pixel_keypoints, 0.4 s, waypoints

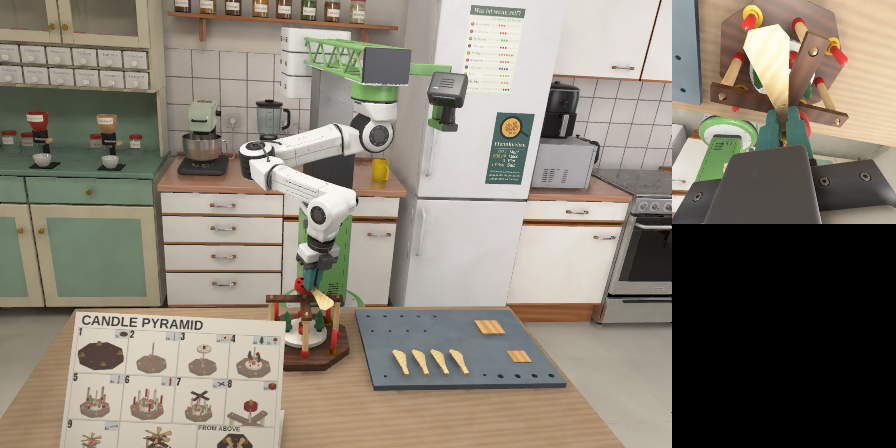R -64 156 1343, -19 84 51, -81 16 -56, 11. Base. Camera 834, 6 -93 -36

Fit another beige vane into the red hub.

R477522515478584499471587504 B500500500
